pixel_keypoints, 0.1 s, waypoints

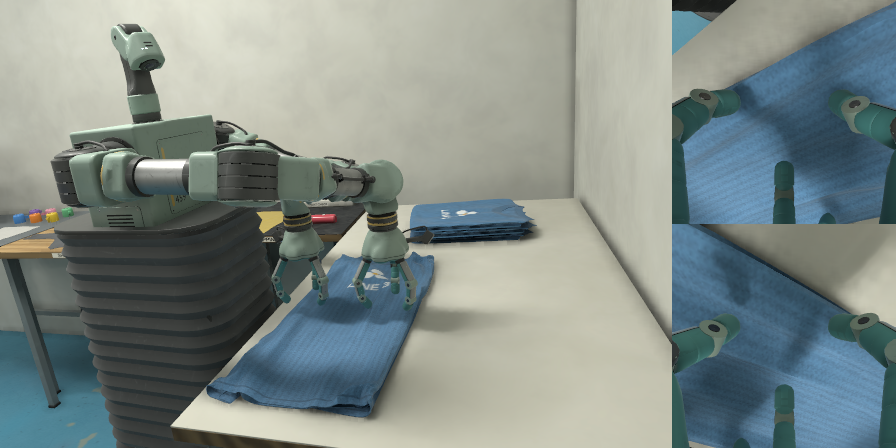R 110 150 983, 12 96 27, -35 29 -89, 75, tips 0 -46 147, 39 23 147, -39 23 147. L -62 151 1050, 11 96 27, 35 -29 89, 75, tips 0 46 146, 39 -23 147, -40 -23 147. Base. Camera 471, -12 -96 -27

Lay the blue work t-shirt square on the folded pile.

R548544507559611504547641510t500500500i500500500m500500500 L466542508481604507464633508t500500500i500500500m500500500 B500500500
